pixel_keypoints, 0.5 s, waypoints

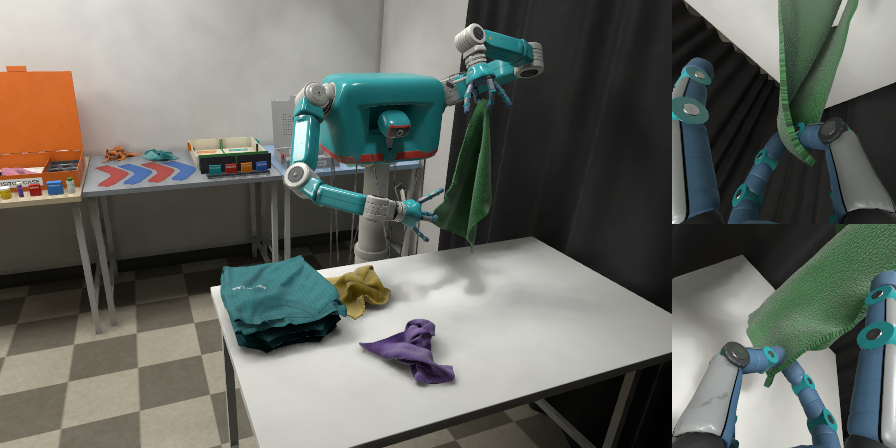R 304 -23 1537, 88 10 47, 41 35 -84, 0, tips 0 -7 120, 85 0 118, 0 6 119, -77 0 121. L 450 -346 1464, 23 97 -7, -30 14 94, 0, tips 0 8 120, 75 0 122, 0 -4 119, -75 0 122. Base. Camera 1615, 3 -92 -39

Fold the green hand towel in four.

R561452491587472494591475493t500516488i500500500m500476480r500500500 L652275516657334521661331521t500483488i501500500m500524480r500500500
